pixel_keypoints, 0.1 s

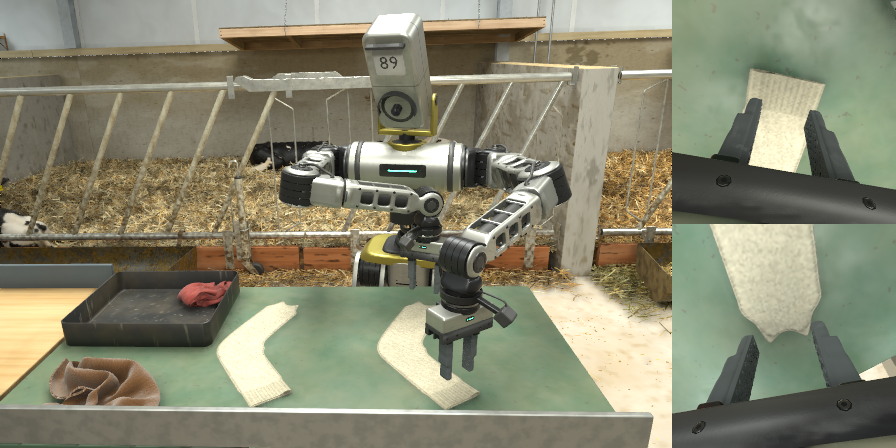R 211 147 1217, 3 95 31, -89 -12 44, 48. L 212 251 898, 3 95 31, -87 18 -46, 40. Base. Camera 1406, -3 -95 -31

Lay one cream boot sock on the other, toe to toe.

R589537506598610508575604504 L621643509607739510630726507 B500500500
